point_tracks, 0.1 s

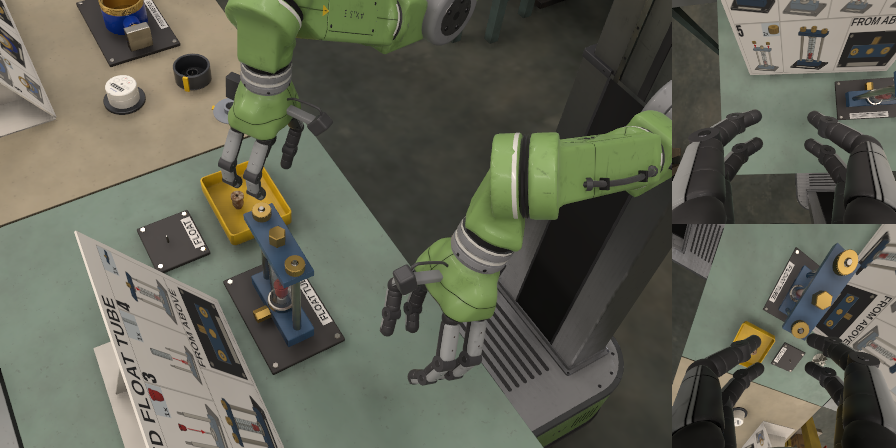R -99 -73 966, -11 65 75, -47 63 -61, 50, tips 18 -33 146, 18 33 147, -18 33 146, -18 -33 147. L 90 140 818, -34 73 59, -41 -68 61, 50, tips 19 33 146, 18 -33 147, -18 -33 147, -18 33 147. Base. Camera 962, 2 -61 -79
0: (264.0, 98.7, 0.876)
1: (274.7, 153.4, 0.988)
2: (246.6, 184.4, 0.945)
3: (0.018, -0.033, 0.146)
4: (0.018, 0.033, 0.147)
5: (-0.018, 0.033, 0.146)
6: (-0.018, -0.033, 0.147)
10: (462.1, 273.1, 0.748)
11: (400.2, 322.8, 0.840)
12: (429.9, 371.5, 0.797)
13: (0.019, 0.033, 0.146)
14: (0.018, -0.033, 0.147)
15: (-0.018, -0.033, 0.147)
16: (-0.018, 0.033, 0.147)
base: (0.000, 0.000, 0.000)

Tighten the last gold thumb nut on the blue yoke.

0: (279.8, 62.4, 0.913)
1: (276.9, 124.4, 1.020)
2: (250.6, 148.0, 0.971)
4: (0.018, 0.034, 0.147)
10: (462.6, 271.9, 0.748)
11: (400.6, 321.7, 0.840)
12: (430.5, 370.4, 0.797)
13: (0.019, 0.034, 0.147)
